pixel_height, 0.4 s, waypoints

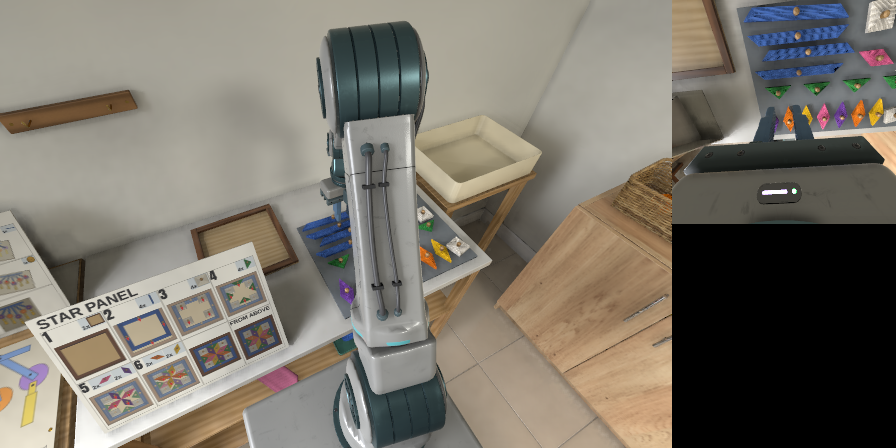R 21 600 567, 0 100 0, 90 0 43, 24. Base. Camera 798, 0 75 66, 100 0 0

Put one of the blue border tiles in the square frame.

R351234063501500500500 B500500500
